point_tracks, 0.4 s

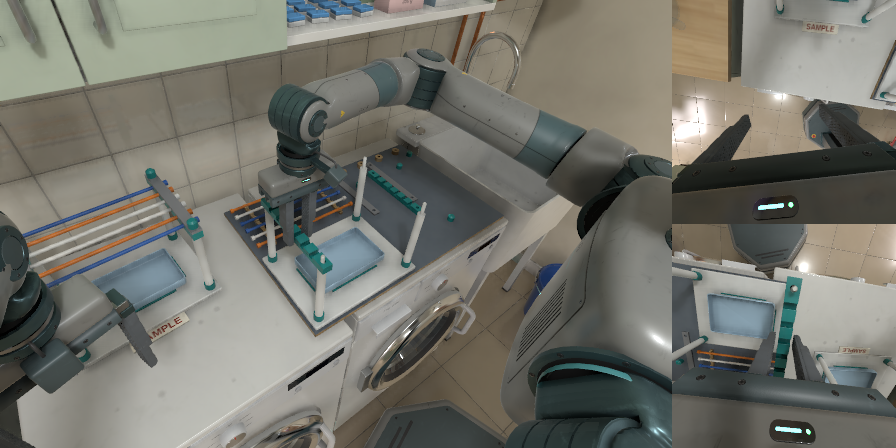R -76 20 721, -8 70 71, -79 38 -47, 32. L -286 210 433, -7 71 70, 57 -55 61, 128. Base. Camera 736, 7 -71 -70
0: (297.2, 185.8, 0.636)
1: (307.5, 227.8, 0.733)
2: (285.4, 238.2, 0.708)
10: (43.9, 353.1, 0.349)
11: (148.8, 352.4, 0.478)
12: (25.2, 458.7, 0.388)
base: (0.000, 0.000, 0.000)

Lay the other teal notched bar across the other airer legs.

0: (296.6, 184.1, 0.631)
1: (307.1, 226.6, 0.728)
2: (284.9, 237.0, 0.704)
10: (44.3, 352.9, 0.349)
11: (148.9, 352.3, 0.478)
12: (25.4, 458.5, 0.388)
